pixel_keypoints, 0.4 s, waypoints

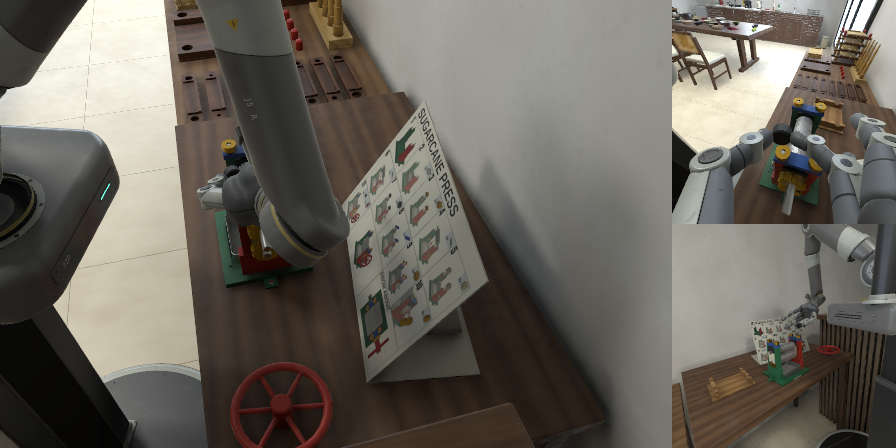R -155 -74 866, -43 -26 86, 87 -37 33, 21, tips 0 -27 175, 30 94 176, 0 18 177, -30 95 176. Base. Camera 845, 0 -69 -73

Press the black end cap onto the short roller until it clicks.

R429557494406499494423494485t500509497i500499501m500487495r500499500
